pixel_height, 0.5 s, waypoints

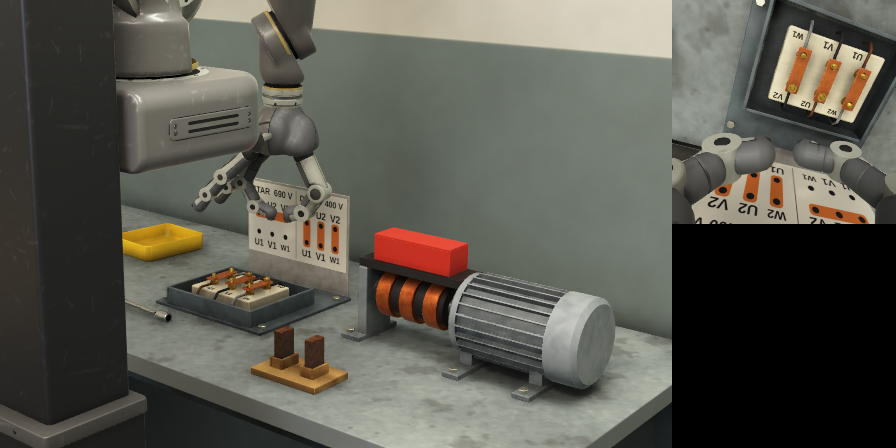R -81 432 1655, -2 100 2, -91 -3 41, 12, tips 0 -19 157, 30 124 157, 0 17 161, -30 123 158. Base. Camera 573, 0 26 97, 100 -1 0

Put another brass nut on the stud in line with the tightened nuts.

R364179207499514500501t500500500i500501500m500500500r500501499 B500500500
